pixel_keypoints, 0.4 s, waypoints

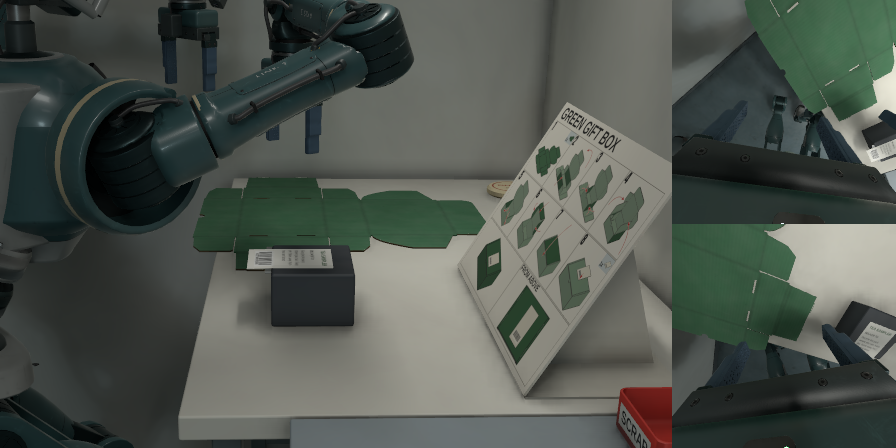R -69 -133 1382, -2 95 30, 59 26 -77, 101. L -253 -248 1526, -2 95 30, 72 23 -66, 97. Base. Camera 487, 2 -95 -30

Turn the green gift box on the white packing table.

R464337542460438527468453554 L392246549404349563381342535 B500500500
